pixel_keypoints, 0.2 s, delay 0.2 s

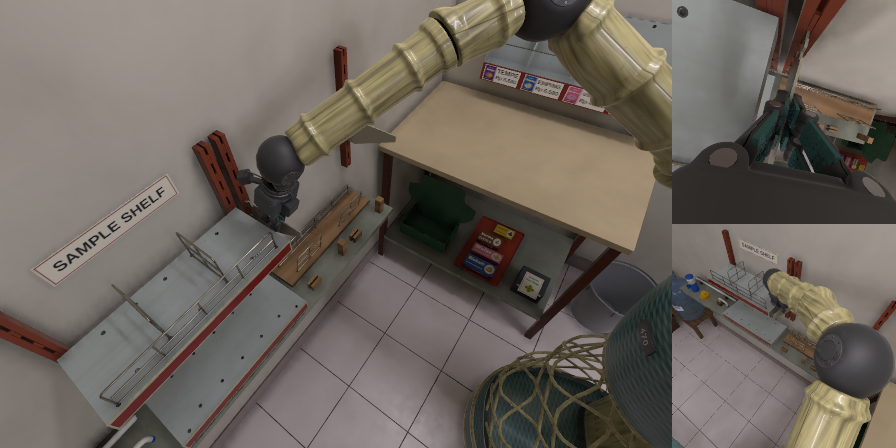R -148 -12 817, -22 43 87, 60 -65 47, 3. Base. Camera 951, -6 -62 -79

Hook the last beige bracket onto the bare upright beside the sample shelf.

R436452513431493514436487510 B500500500
